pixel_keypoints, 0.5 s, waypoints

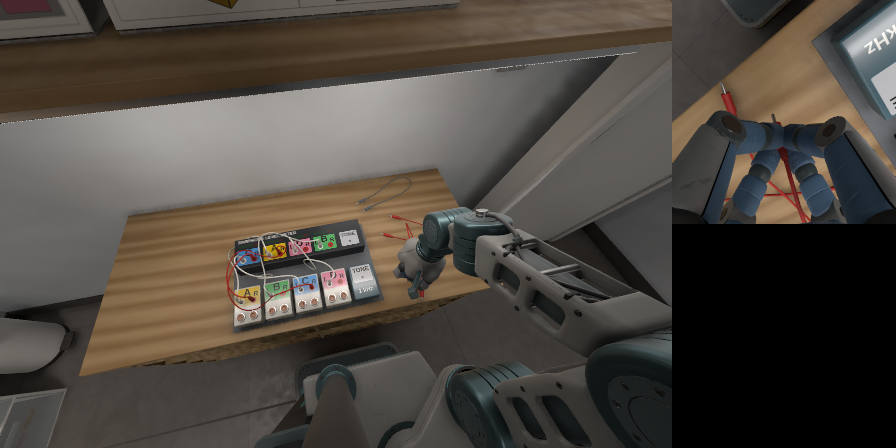R 205 137 631, 0 50 87, -32 -82 47, 3, tips 0 -10 155, 7 0 157, 0 12 158, -16 0 160. Base. Head 78 60. Camera 696, 0 -50 -87

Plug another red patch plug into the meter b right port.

R584541451570567467568559460t500517490i469500476m500464474r540500472 B500500500
